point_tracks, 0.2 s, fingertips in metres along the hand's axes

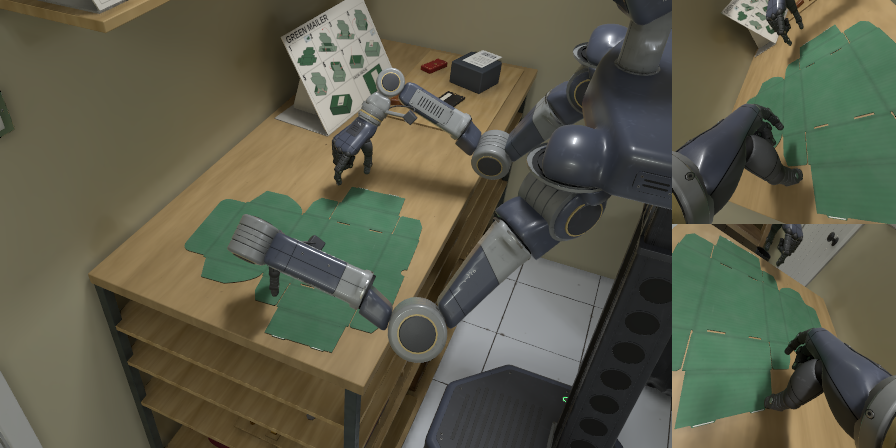R 39 -117 1502, -5 79 61, -76 36 -53, 52, tips 15 -2 124, 15 87 122, 6 44 74, -10 40 66, -22 39 60. L -119 98 1238, 0 73 69, -1 69 -73, 48, tips 15 -3 124, 15 -87 122, 6 -44 74, -10 -40 66, -21 -39 60. Base. Camera 1762, 0 -77 -64
0: (354.5, 131.1, 1.429)
1: (362.1, 170.1, 1.521)
2: (339.8, 179.6, 1.483)
3 thumb: (0.015, -0.002, 0.124)
4 index: (0.015, 0.087, 0.122)
5 middle: (0.006, 0.044, 0.074)
6 ring: (-0.010, 0.040, 0.066)
7 little: (-0.022, 0.039, 0.060)
10: (271.0, 228.8, 1.155)
11: (274.1, 284.9, 1.213)
12: (276.7, 259.6, 1.262)
13 thumb: (0.015, -0.003, 0.124)
14 index: (0.015, -0.087, 0.122)
15 middle: (0.006, -0.044, 0.074)
16 ring: (-0.010, -0.040, 0.066)
17 little: (-0.021, -0.039, 0.060)
base: (0.000, 0.000, 0.000)

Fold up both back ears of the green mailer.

0: (346.2, 130.8, 1.430)
1: (351.9, 170.6, 1.519)
2: (334.2, 178.4, 1.487)
3 thumb: (0.015, 0.009, 0.116)
4 index: (0.016, 0.078, 0.108)
5 middle: (0.006, 0.043, 0.074)
6 ring: (-0.010, 0.040, 0.067)
7 little: (-0.021, 0.039, 0.060)
10: (264.3, 232.4, 1.151)
11: (268.2, 286.2, 1.214)
12: (270.0, 265.2, 1.254)
13 thumb: (0.015, -0.012, 0.113)
14 index: (0.016, -0.078, 0.109)
15 middle: (0.007, -0.044, 0.074)
